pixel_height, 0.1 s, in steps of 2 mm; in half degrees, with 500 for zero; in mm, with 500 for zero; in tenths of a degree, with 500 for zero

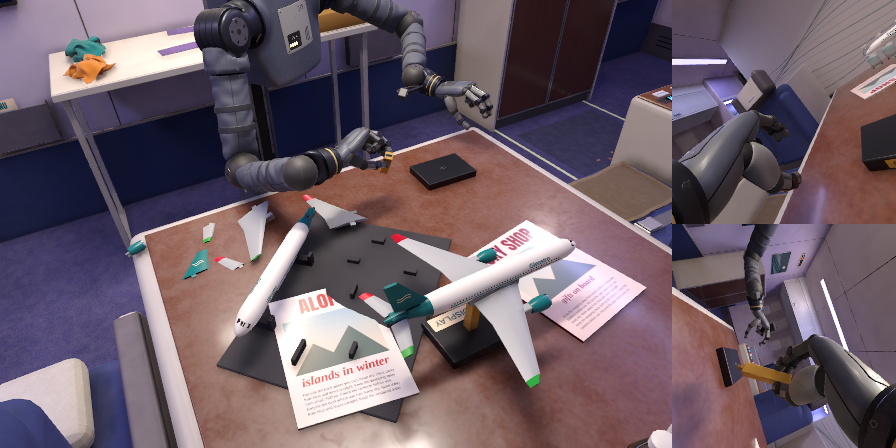R 70 586 966, 84 52 16, 22 -60 77, 12, tips 15 33 124, 24 59 125, 7 61 125, -10 43 56, -22 42 51. L 336 634 1217, 53 71 -47, -53 71 47, 58, tips 15 -10 124, 24 -83 126, 6 -83 125, -10 -40 66, -21 -39 59. Base. Camera 1444, -4 62 78, 100 7 0

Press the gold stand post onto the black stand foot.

R396152428488486494488t503518494i497488496m500494498r500500500l501499500 L475118405500500500501t500500500i500500500m500499500r500500500l500500500 B500500500
